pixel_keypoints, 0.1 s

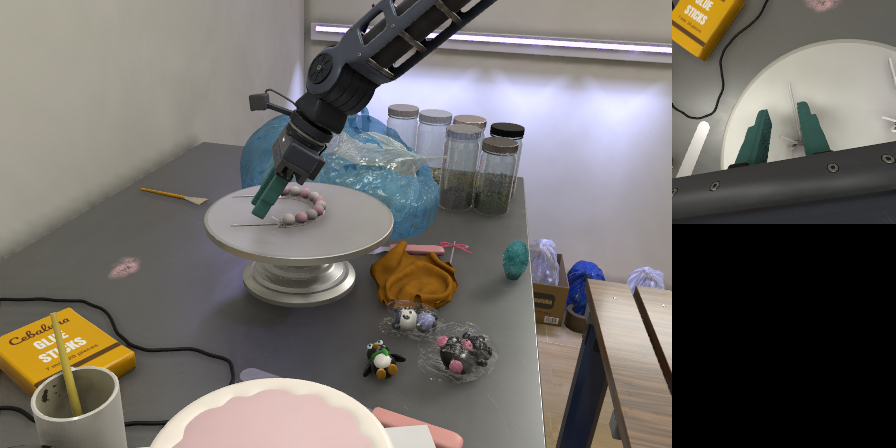R -116 -30 899, -55 79 27, -14 -41 90, 30. Camera 510, 3 -91 -42

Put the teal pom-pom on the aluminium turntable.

R506359467465476446459443489
